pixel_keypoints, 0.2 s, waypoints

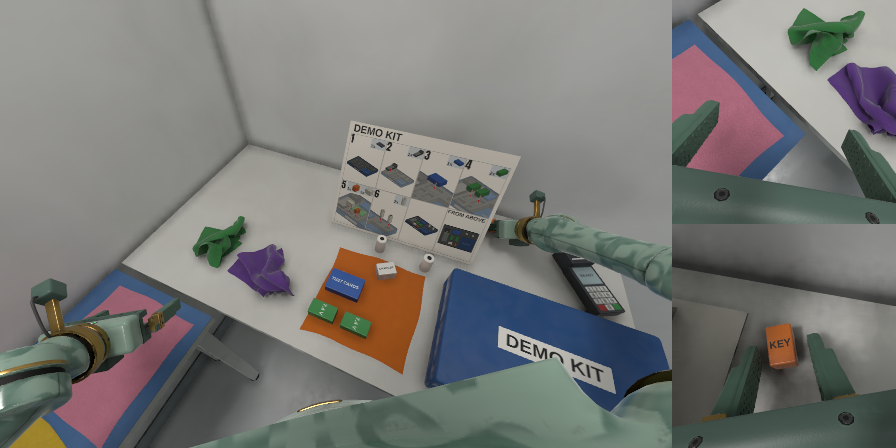R 481 6 791, -3 -6 100, 100 -4 3, 42. L -355 158 474, -14 -5 99, 98 -14 13, 110. Base. Head -12 52. Camera 648, 0 -62 -78

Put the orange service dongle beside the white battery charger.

R688507500650502500667501499 L251679500 B500500500
